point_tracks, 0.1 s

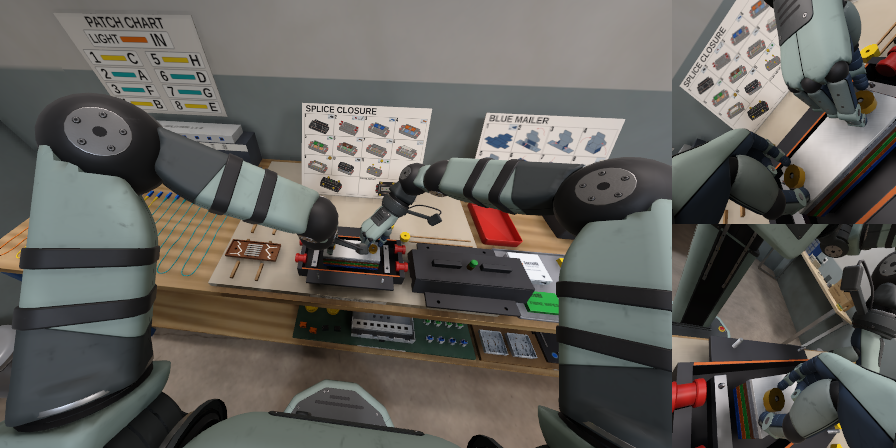R 99 62 589, 0 66 75, -87 38 -33, 19, tips 12 17 104, 12 62 106, 5 37 62, -8 34 55. L -13 53 594, 0 65 76, -7 76 -65, 19, tips 13 -17 104, 13 -61 105, 5 -37 62, -8 -33 56. Base. Head 6 49. Camera 581, 0 -66 -75
0: (379.2, 215.4, 0.499)
1: (378.5, 243.5, 0.595)
2: (366.5, 249.7, 0.583)
3: (0.012, 0.017, 0.104)
4: (0.012, 0.062, 0.106)
5: (0.005, 0.037, 0.062)
6: (-0.008, 0.034, 0.055)
10: (329.3, 212.0, 0.503)
11: (329.6, 249.3, 0.581)
12: (330.8, 237.3, 0.606)
13: (0.013, -0.017, 0.104)
14: (0.013, -0.061, 0.105)
15: (0.005, -0.037, 0.062)
16: (-0.008, -0.033, 0.056)
base: (0.000, 0.000, 0.000)
head: (0.103, 0.851)

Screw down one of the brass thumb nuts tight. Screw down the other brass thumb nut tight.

0: (379.4, 215.4, 0.499)
1: (377.8, 244.0, 0.594)
2: (367.5, 249.2, 0.584)
3: (0.012, 0.021, 0.105)
4: (0.013, 0.056, 0.106)
6: (-0.008, 0.034, 0.056)
10: (329.5, 212.1, 0.503)
11: (329.9, 248.7, 0.582)
12: (331.0, 238.0, 0.605)
13: (0.013, -0.021, 0.104)
14: (0.013, -0.057, 0.105)
